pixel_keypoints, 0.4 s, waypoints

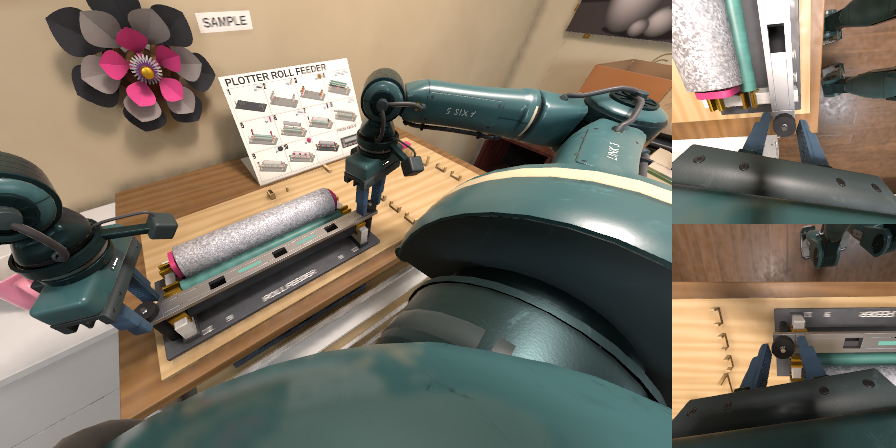R 69 -43 505, 0 70 71, -69 51 -51, 37. L -273 123 344, 0 70 72, 28 69 -67, 37. Base. Head -45 45. Camera 1295, 0 -71 -71

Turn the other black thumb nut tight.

R539390499528456509535482488 L246553500321637537295618462 B500500500 E501500
